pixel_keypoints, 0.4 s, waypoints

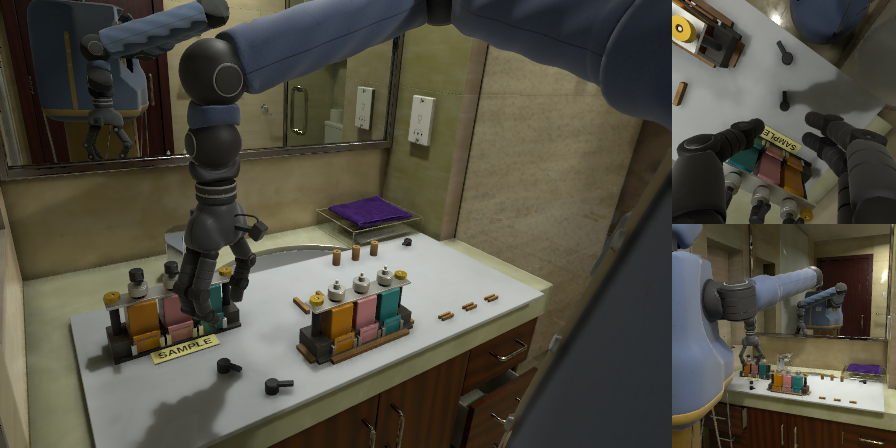R -190 128 719, -5 93 36, -45 30 -84, 51, tips 0 -37 176, 15 37 178, -15 36 178. Base. Camera 1348, 6 -93 -37

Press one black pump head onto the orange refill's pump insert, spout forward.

R385581541404657538370688541t500501499i500500500m500500500 B500500500
